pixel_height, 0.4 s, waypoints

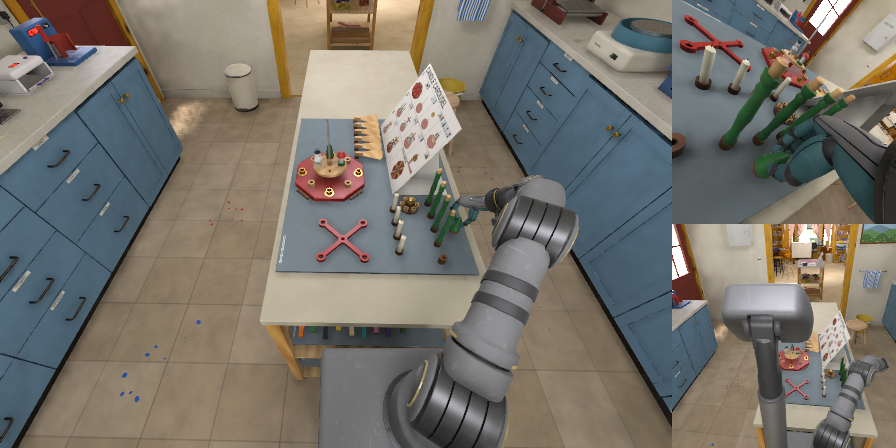R 362 649 524, -9 99 -7, -63 0 78, 11, tips 13 26 104, 20 49 105, 5 51 105. Base. Head 0 52. Camera 722, 0 78 62, 100 0 0

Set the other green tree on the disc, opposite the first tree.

R475222141500500500489t500509498i499496499m500495498 E500500
